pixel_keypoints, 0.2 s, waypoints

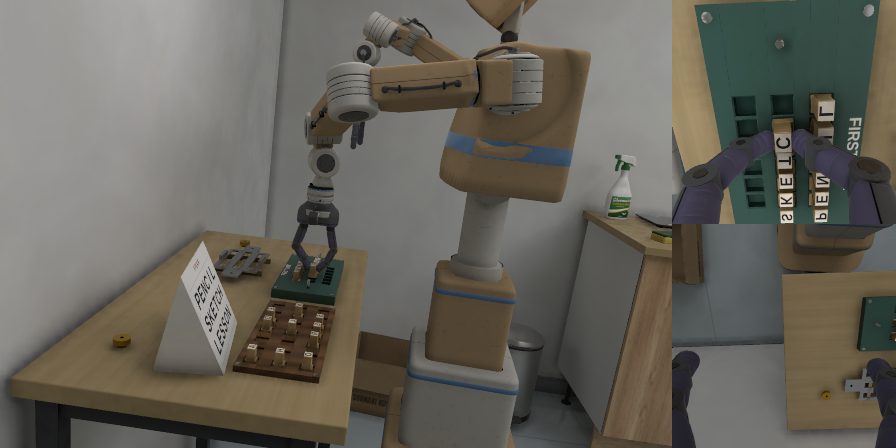R 58 -228 1574, -11 97 23, -16 21 -96, 126, tips 0 -74 146, 0 74 147. L -51 92 1285, -11 97 23, -99 -12 6, 9, tips 0 12 146, 0 -13 147. Base. Camera 443, 11 -97 -23

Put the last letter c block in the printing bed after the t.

R525311500 L482483502472558502481561502t500495498i500507498 B500500500
